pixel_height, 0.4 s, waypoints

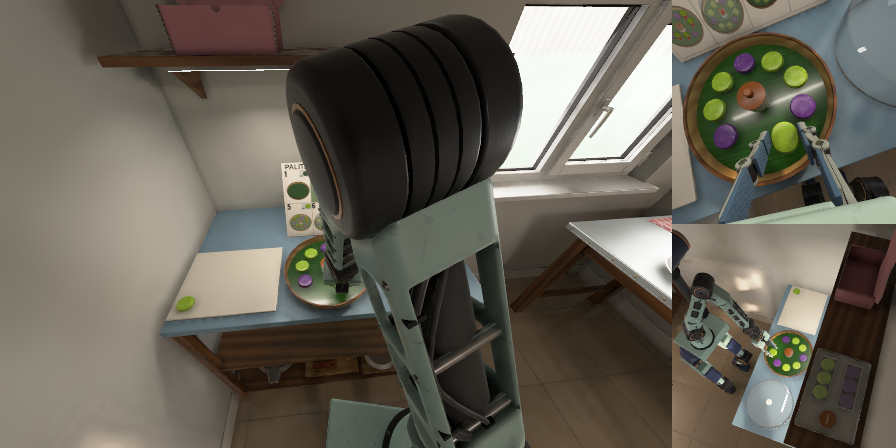R 16 610 413, 0 91 43, 100 1 -2, 47. Camera 673, 0 66 75, 100 0 0

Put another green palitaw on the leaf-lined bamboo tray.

R340282053500500500499
